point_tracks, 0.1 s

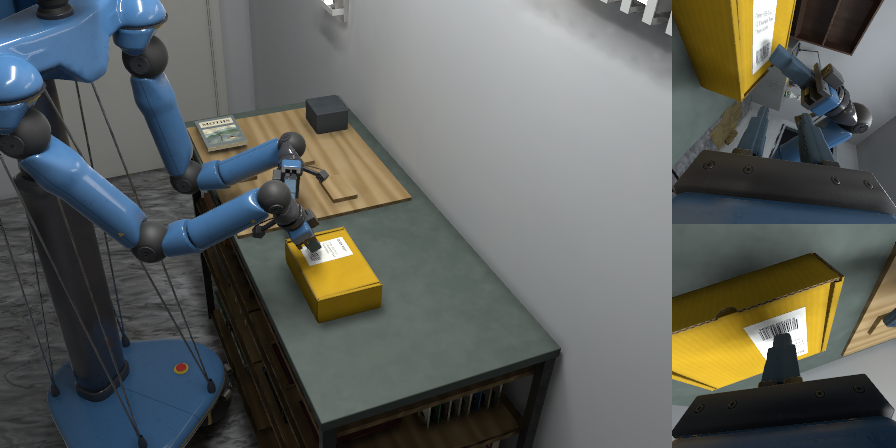R -54 53 1773, 37 50 78, -35 -71 62, 0. L -118 -43 1819, 0 76 -65, 10 -65 -75, 40. Base. Camera 1189, 1 -81 -59
0: (292.8, 219.8, 1.679)
1: (314.4, 247.6, 1.767)
2: (311.7, 241.7, 1.779)
10: (289.7, 171.7, 1.897)
11: (288.5, 197.8, 1.797)
12: (287.3, 213.7, 1.842)
base: (0.000, 0.000, 0.000)

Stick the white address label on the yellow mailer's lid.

0: (293.0, 223.6, 1.685)
1: (314.4, 251.3, 1.773)
2: (311.7, 245.2, 1.785)
10: (290.1, 171.9, 1.898)
11: (289.0, 197.9, 1.797)
12: (287.8, 213.9, 1.843)
